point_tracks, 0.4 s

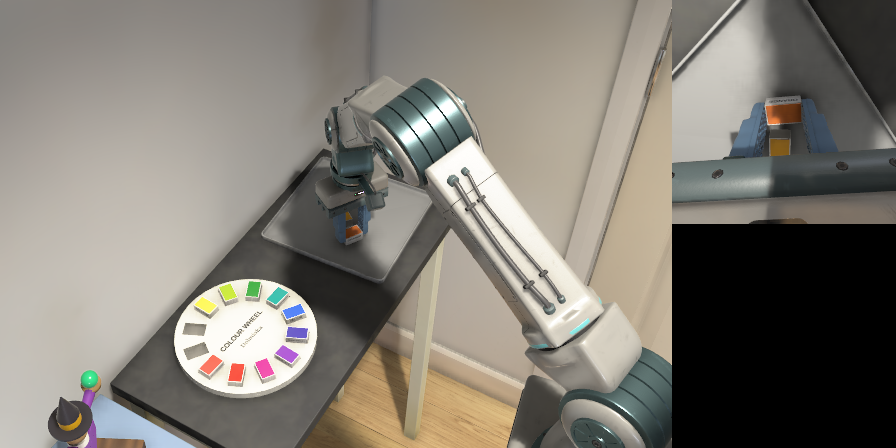R 27 10 1469, 1 70 72, -88 35 -33, 32. Base. Camera 1086, 0 -70 -72
0: (351.0, 177.1, 1.383)
1: (364.1, 223.6, 1.478)
2: (337.2, 234.4, 1.461)
base: (0.000, 0.000, 0.000)

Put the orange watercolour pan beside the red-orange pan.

0: (347.2, 168.7, 1.362)
1: (359.9, 216.7, 1.457)
2: (334.1, 226.9, 1.440)
